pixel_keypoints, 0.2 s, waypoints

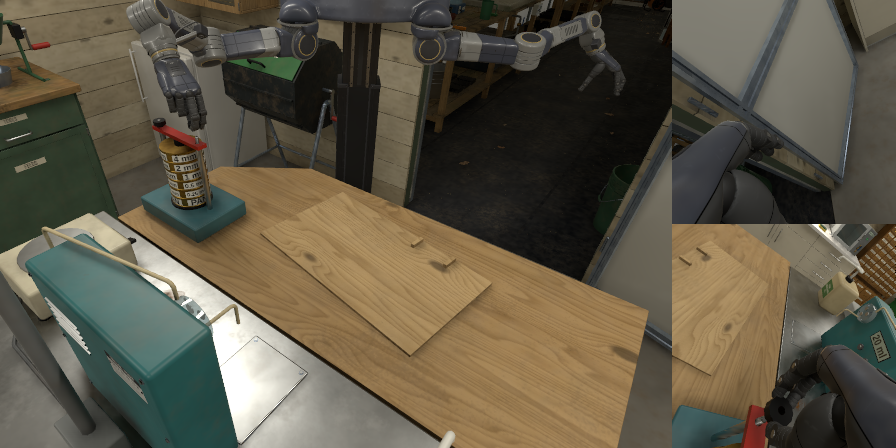R -329 -237 989, -2 79 61, 61 49 -62, 20, tips 15 30 124, 23 65 125, 4 65 125, -10 43 56, -22 42 51. L 940 -478 1525, -2 79 61, -96 -19 21, 96, tips 15 12 123, 21 -106 124, 4 -106 125, -13 -107 122, -28 -104 102. Base. Camera 1593, 2 -79 -61

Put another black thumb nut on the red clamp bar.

R348270502356345498360351507t504532486i498483494m501483493r500500500l501499502 L774247500743296500778302500 B500500500
